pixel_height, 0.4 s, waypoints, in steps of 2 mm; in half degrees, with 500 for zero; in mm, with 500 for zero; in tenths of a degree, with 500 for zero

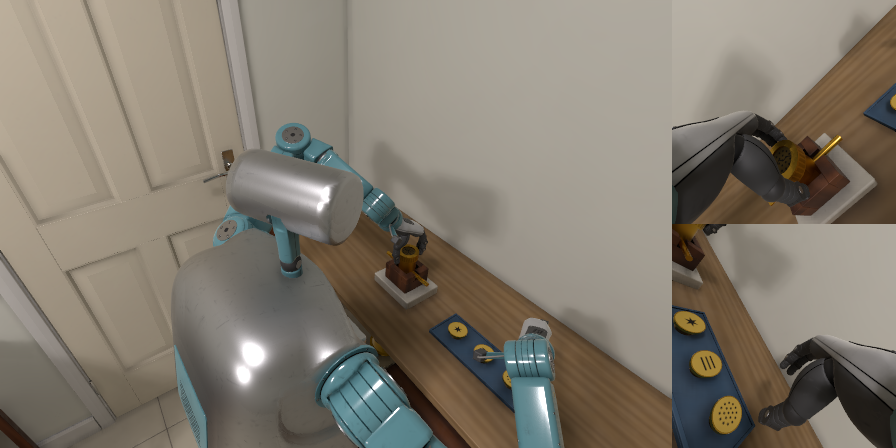R 402 739 524, 28 95 16, 50 -29 82, 65, tips 15 7 125, 21 87 126, 4 87 125. L 182 725 839, 0 100 1, -86 0 -51, 64, tips 15 -7 124, 21 -86 125, 4 -86 126. Base. Camera 1676, -2 59 81, 100 3 0

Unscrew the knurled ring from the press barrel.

R530351468500500500501t500500500i500500499m500500500 L407253476500550500499t500500500i500501500m500500500 B500500500
